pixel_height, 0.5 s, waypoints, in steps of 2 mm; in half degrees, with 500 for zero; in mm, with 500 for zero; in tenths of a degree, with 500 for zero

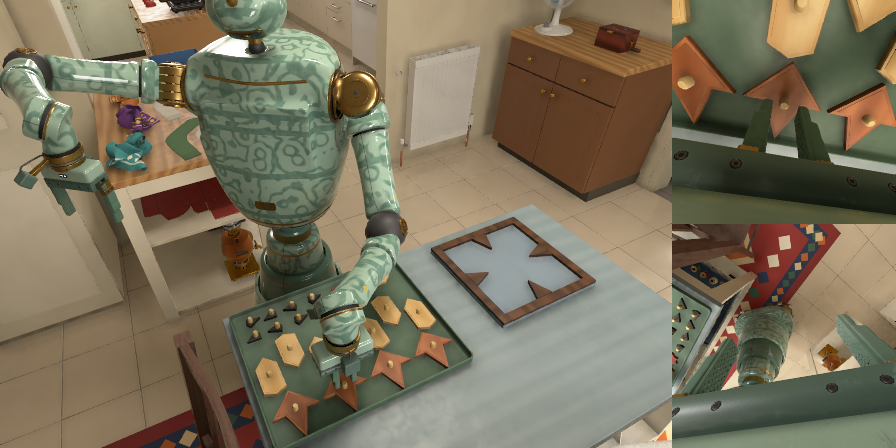R -537 549 739, 0 100 0, -97 0 26, 110. L -22 819 505, 0 100 1, 91 0 42, 26. Base. Camera 1670, -3 63 77, 100 5 0

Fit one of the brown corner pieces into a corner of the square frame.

R092211560500500500500 L343382415500500500500 B500500500
